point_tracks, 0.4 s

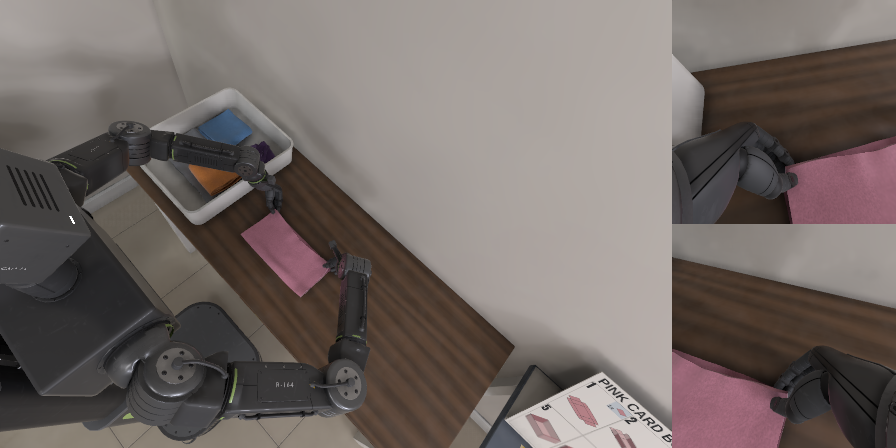R -26 125 1064, -72 26 65, 60 -26 76, 6, tips 13 30 104, 17 49 105, 3 49 105, -11 50 102, -23 51 92. L -200 -46 1125, 0 93 38, -44 34 -83, 6, tips 13 -30 104, 18 -49 105, 3 -49 105, -11 -49 102, -23 -51 92. Base. Camera 1828, 13 -45 -89
0: (356.1, 255.7, 0.986)
1: (324.1, 264.7, 1.054)
2: (329.3, 261.8, 1.074)
3: (0.013, 0.030, 0.104)
4: (0.017, 0.049, 0.105)
5: (0.003, 0.049, 0.105)
6: (-0.011, 0.050, 0.102)
7: (-0.023, 0.051, 0.092)
10: (271.1, 173.0, 1.080)
11: (271.5, 210.1, 1.114)
12: (276.2, 207.6, 1.136)
13: (0.013, -0.030, 0.104)
14: (0.018, -0.049, 0.105)
15: (0.003, -0.049, 0.105)
16: (-0.011, -0.049, 0.102)
17: (-0.023, -0.051, 0.092)
base: (0.000, 0.000, 0.000)

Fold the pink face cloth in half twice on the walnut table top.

0: (357.6, 254.4, 0.987)
1: (324.5, 264.1, 1.051)
2: (331.9, 260.0, 1.079)
3: (0.013, 0.024, 0.104)
4: (0.018, 0.055, 0.105)
5: (0.003, 0.054, 0.105)
6: (-0.011, 0.055, 0.102)
7: (-0.023, 0.056, 0.092)
10: (272.1, 171.7, 1.081)
11: (271.4, 209.4, 1.111)
12: (278.0, 206.0, 1.141)
13: (0.013, -0.025, 0.104)
14: (0.018, -0.055, 0.105)
15: (0.003, -0.055, 0.105)
16: (-0.011, -0.055, 0.102)
17: (-0.023, -0.057, 0.092)
